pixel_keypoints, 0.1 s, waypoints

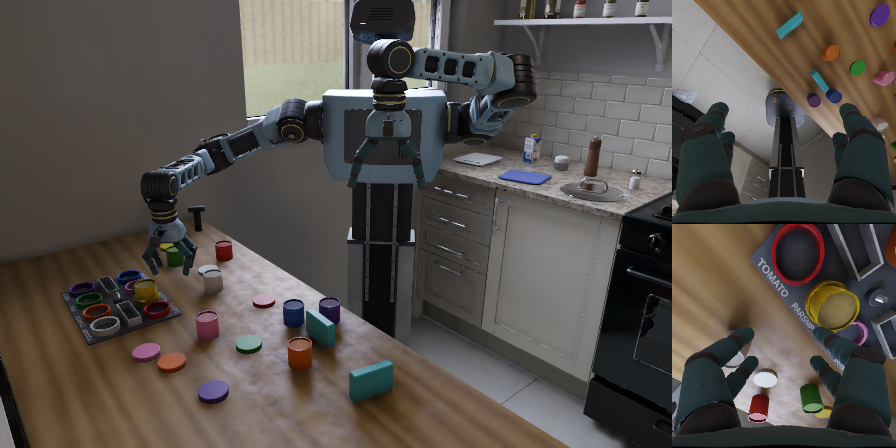R -414 108 1306, 0 90 44, -100 -1 3, 61, tips 19 -39 131, 19 38 131, -19 39 131, -19 -38 131. L 98 -86 990, 1 94 35, -99 -3 11, 112, tips 19 66 131, 19 -66 131, -19 -66 131, -19 66 131. Base. Camera 648, 0 -94 -35

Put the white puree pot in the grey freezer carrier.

R336497504361559509325561501t500498500i500501500m500502500r500500500 L551338500516431500584433500 B500500500
